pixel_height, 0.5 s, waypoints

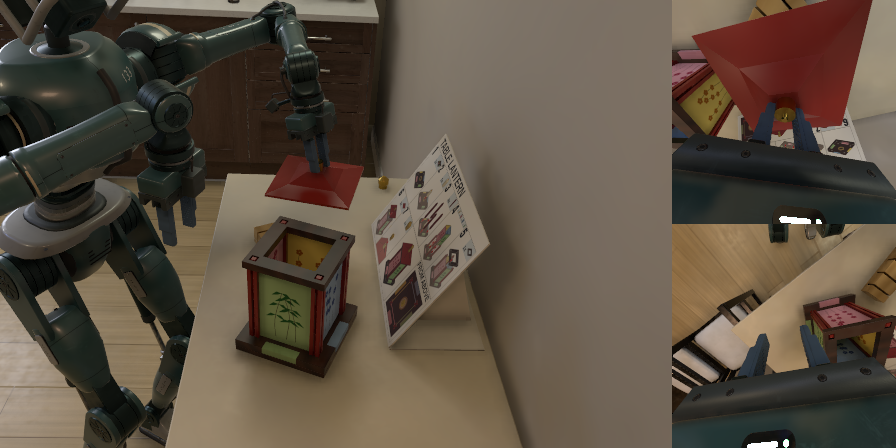R -218 577 795, 0 100 2, 36 -1 93, 44. L -2 658 1161, 21 96 -16, 59 0 81, 25. Base. Camera 895, 3 57 82, 100 -5 0

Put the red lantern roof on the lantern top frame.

R178227318 L309176303499519500475 B500500500
